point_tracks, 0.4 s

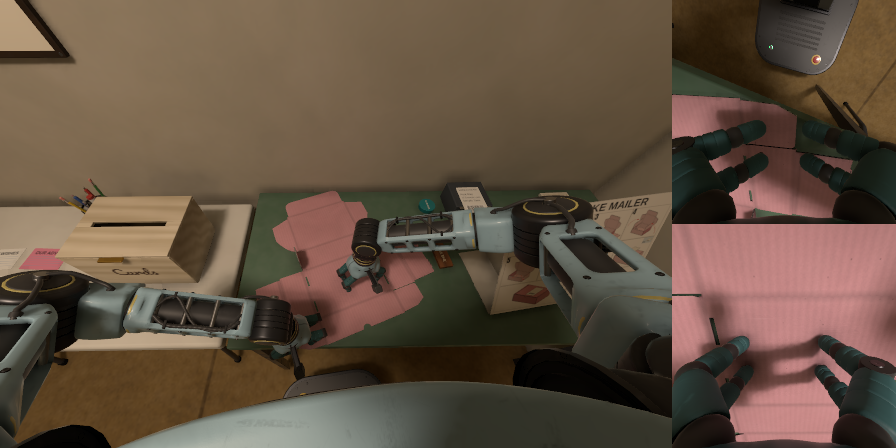R 70 157 730, 0 57 82, -93 30 -21, 70, tips 19 -43 129, 19 43 129, -19 43 129, -19 -43 129. L -87 288 627, 13 52 84, -92 38 -10, 30, tips 19 23 109, 19 -23 109, -19 -23 109, -19 23 109. Base. Head -8 55. Camera 703, 0 -57 -82
0: (362.9, 258.0, 0.631)
1: (373.0, 271.7, 0.739)
2: (344.9, 282.2, 0.720)
3: (0.019, -0.043, 0.129)
4: (0.019, 0.043, 0.129)
5: (-0.019, 0.043, 0.129)
6: (-0.019, -0.043, 0.129)
10: (286.3, 330.2, 0.526)
11: (291.0, 342.4, 0.625)
12: (309.6, 333.9, 0.629)
13: (0.019, 0.023, 0.109)
14: (0.019, -0.023, 0.109)
15: (-0.019, -0.023, 0.109)
16: (-0.019, 0.023, 0.109)
base: (0.000, 0.000, 0.000)
head: (-0.137, 0.960)

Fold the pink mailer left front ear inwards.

0: (362.7, 259.7, 0.640)
1: (373.2, 273.1, 0.747)
2: (344.5, 283.9, 0.728)
3: (0.019, -0.043, 0.130)
4: (0.019, 0.045, 0.130)
5: (-0.019, 0.047, 0.129)
6: (-0.019, -0.044, 0.129)
10: (287.4, 330.7, 0.539)
11: (291.8, 342.6, 0.638)
12: (310.1, 334.4, 0.643)
head: (-0.136, 0.960)
